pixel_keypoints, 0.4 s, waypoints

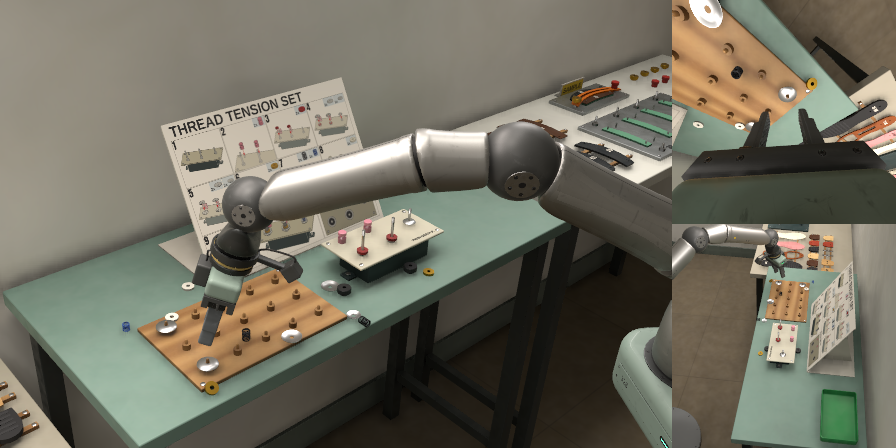R -190 154 1215, -33 81 49, -3 50 -86, 41. Base. Camera 1685, 4 -86 -50

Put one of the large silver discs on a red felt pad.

R391581503372655502365693503 B500500500
